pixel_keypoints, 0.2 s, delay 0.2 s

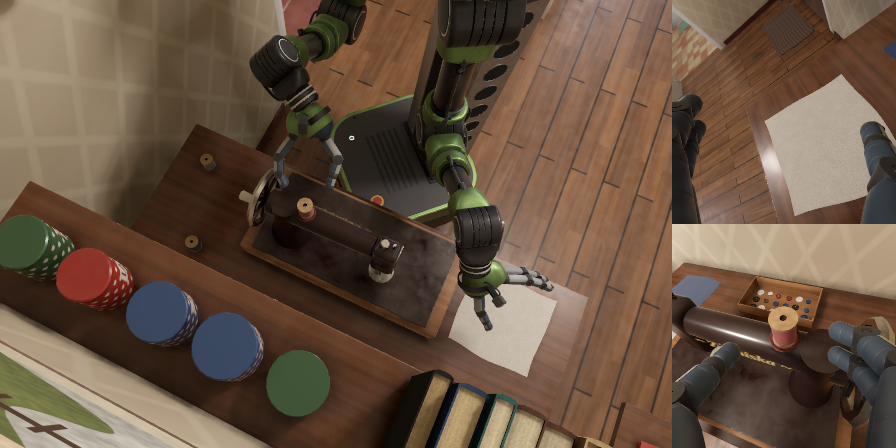R -58 -86 1056, -6 96 26, -100 -7 1, 74, tips 0 -46 146, 12 45 146, -12 45 147. L 371 166 1093, 72 52 46, -68 64 34, 126, tips 0 75 145, 12 -74 147, -12 -74 147. Camera 1271, -1 -31 -95

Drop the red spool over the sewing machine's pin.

R475297484496392485447387485t500500500i500501500m500501500 L643577500
